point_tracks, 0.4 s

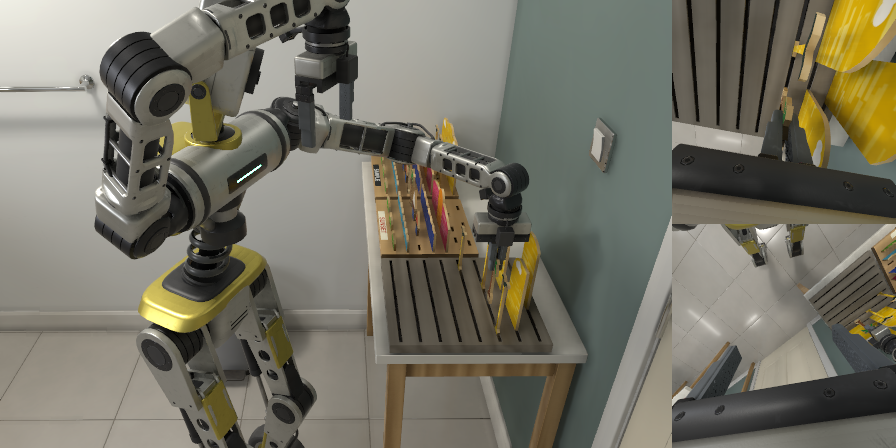R -12 -157 935, 1 84 54, 48 -48 74, 110. L 352 88 1303, 1 84 54, 100 0 -2, 6. Base. Camera 927, -1 -84 -54
0: (325.7, 48.0, 0.871)
1: (306.0, 139.2, 0.887)
2: (346.2, 110.2, 0.983)
10: (501.9, 216.7, 1.238)
11: (500.2, 262.9, 1.303)
12: (488.4, 262.9, 1.303)
base: (0.000, 0.000, 0.000)

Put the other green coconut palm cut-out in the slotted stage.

0: (325.7, 48.0, 0.871)
1: (306.0, 139.1, 0.888)
2: (346.1, 110.2, 0.984)
10: (472.4, 193.3, 1.272)
11: (470.7, 239.4, 1.336)
12: (461.8, 239.4, 1.337)
